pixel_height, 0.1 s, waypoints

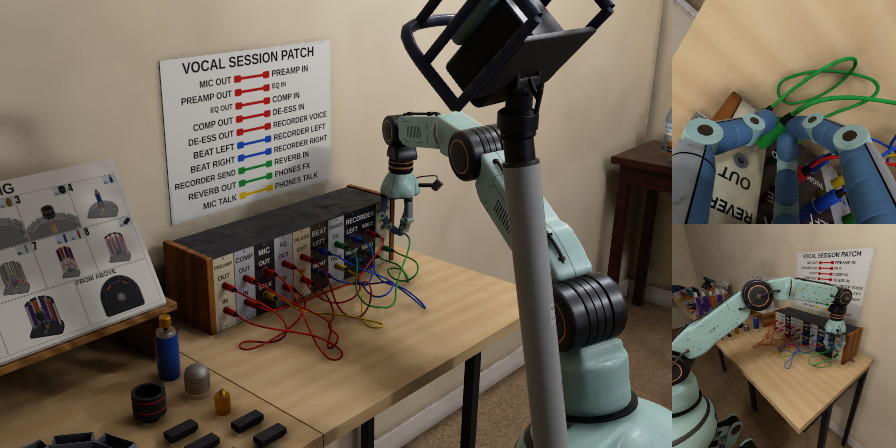R 154 672 1848, 0 100 0, -52 0 -86, 6, tips 0 -16 146, 6 6 144, -5 6 143. Base. Camera 782, 0 33 94, 100 0 0

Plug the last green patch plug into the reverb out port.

R396228110503500502502t500520489i480485483m518487485 B500500500
